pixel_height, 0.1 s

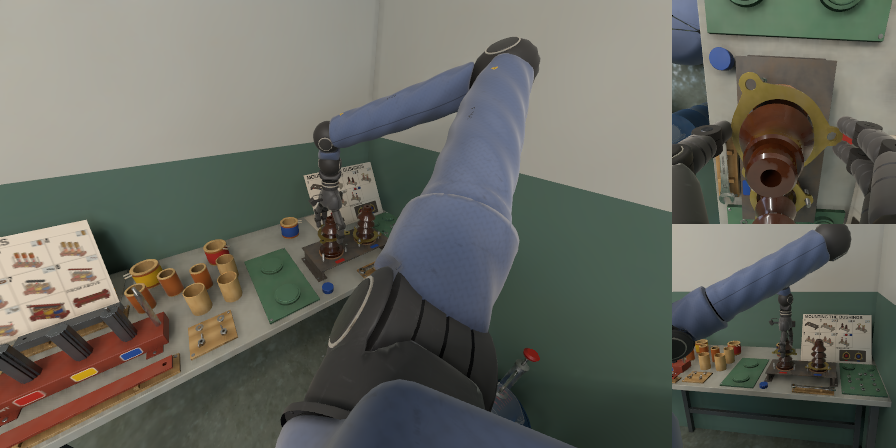R -23 492 734, -1 100 -2, -52 2 85, 118, tips 0 -70 177, 15 70 179, -15 70 178. Base. Head -68 32. Camera 641, 0 53 85, 100 0 0

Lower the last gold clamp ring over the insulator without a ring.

R330234127500500500485t500512501i500491501m500491501 E501500
